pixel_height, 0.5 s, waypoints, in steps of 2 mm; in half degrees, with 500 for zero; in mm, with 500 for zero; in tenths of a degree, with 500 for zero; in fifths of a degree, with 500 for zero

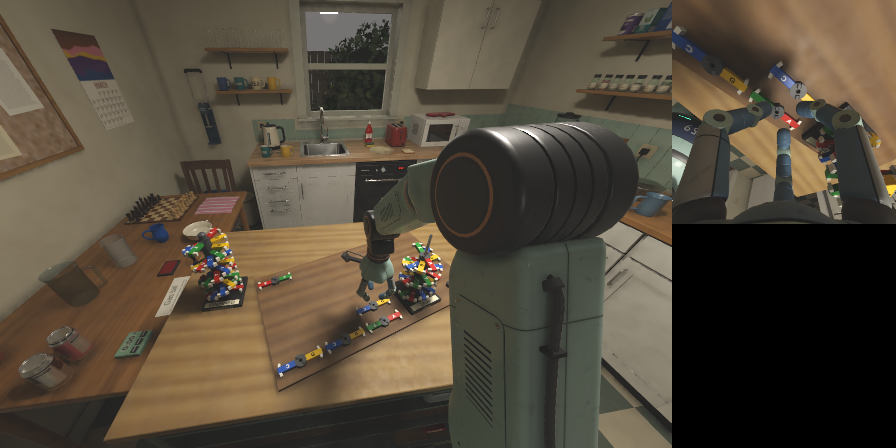R 113 555 440, 2 100 0, 80 -1 60, 33, tips 0 -25 146, 22 12 147, -21 12 146. Base. Head -25 35. Camera 1573, 0 57 82, 100 0 0

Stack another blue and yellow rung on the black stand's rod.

R359305476500524502499t500500500i500500499m500500500 B500500500 E501500
